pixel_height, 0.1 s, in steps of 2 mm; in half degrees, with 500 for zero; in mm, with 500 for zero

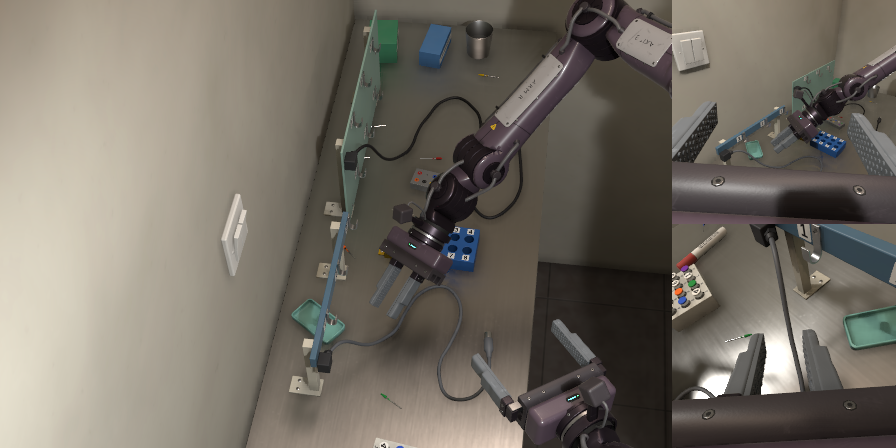R -17 1459 1012, -55 53 -64, -68 15 72, 30. L 154 1162 733, -46 7 89, 89 9 45, 110. Camera 2381, -5 77 63, 100 7 0

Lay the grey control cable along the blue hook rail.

R379317451500501500497 L519347610
